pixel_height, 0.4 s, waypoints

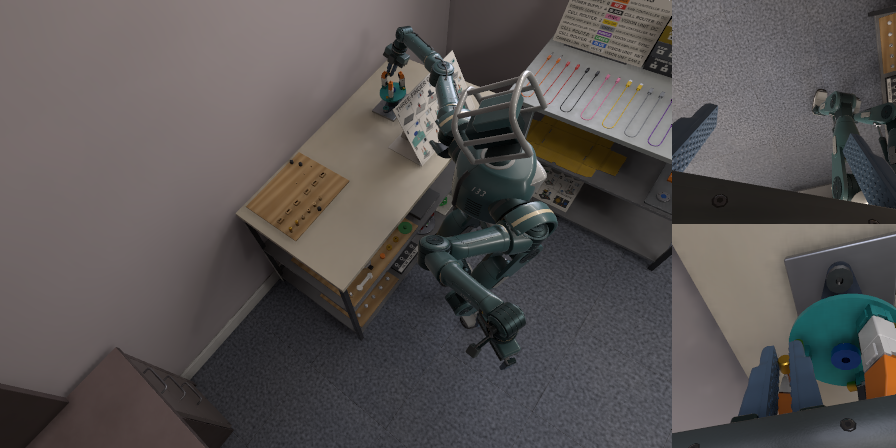R 43 1397 1628, -33 94 1, 72 26 -64, 11. L 232 1170 290, 0 100 0, -35 0 94, 110. Base. Camera 1548, -13 85 50, 99 15 0

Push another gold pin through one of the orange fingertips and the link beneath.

R388072152500500500496 L491343379
